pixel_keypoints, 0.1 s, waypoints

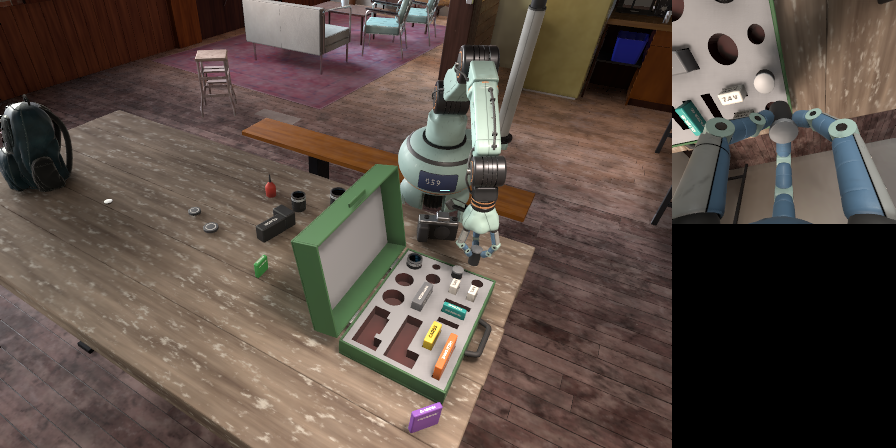R 383 70 1199, 9 78 62, 95 -26 19, 25, tips 0 -21 146, 17 9 146, -19 11 146. Base. Camera 921, 1 -80 -60

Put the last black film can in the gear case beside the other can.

R649506495640559496649553495t500507497i492495497m509494496 B500500500
